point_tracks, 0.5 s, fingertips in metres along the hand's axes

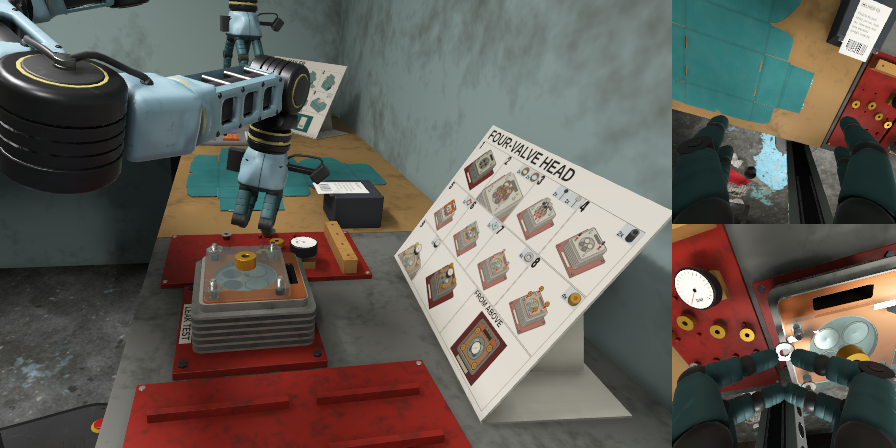R -122 14 722, -21 90 38, -2 39 -92, 9, tips 19 -12 109, 19 13 109, -19 6 108, -19 -6 108. L -205 -327 1067, -7 92 38, 48 37 -80, 112, tips 19 66 131, 19 -66 131, -19 -66 131, -19 66 131. Base. Camera 1213, 7 -92 -38
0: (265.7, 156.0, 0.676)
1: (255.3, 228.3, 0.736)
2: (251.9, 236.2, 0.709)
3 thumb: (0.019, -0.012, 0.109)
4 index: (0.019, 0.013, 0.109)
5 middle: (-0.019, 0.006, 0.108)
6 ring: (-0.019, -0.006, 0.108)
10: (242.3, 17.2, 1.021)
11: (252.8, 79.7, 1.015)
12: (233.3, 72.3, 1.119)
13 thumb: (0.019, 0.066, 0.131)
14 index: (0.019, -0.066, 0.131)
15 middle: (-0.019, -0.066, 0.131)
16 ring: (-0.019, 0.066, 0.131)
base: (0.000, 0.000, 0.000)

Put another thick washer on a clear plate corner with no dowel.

0: (271.1, 160.5, 0.665)
1: (259.5, 235.1, 0.719)
2: (257.2, 240.6, 0.701)
3 thumb: (0.019, -0.009, 0.107)
4 index: (0.019, 0.008, 0.106)
5 middle: (-0.019, 0.004, 0.107)
6 ring: (-0.019, -0.004, 0.107)
10: (242.4, 17.3, 1.022)
11: (252.9, 79.8, 1.015)
12: (233.4, 72.4, 1.120)
